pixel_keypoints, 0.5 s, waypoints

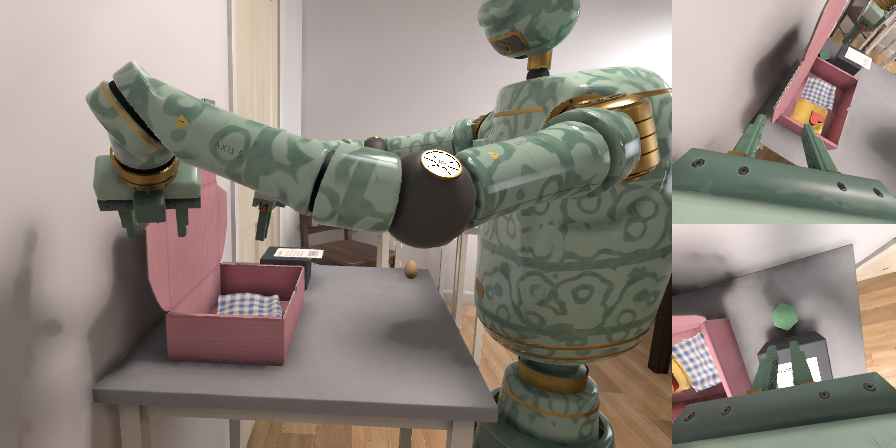R -178 25 1115, -20 96 20, 6 -19 98, 18. L -238 4 619, -22 55 81, 95 -4 29, 50. Base. Camera 369, 2 -98 -20

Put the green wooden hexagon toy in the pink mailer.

R421488522406567495417550546 L313418500 B500500500
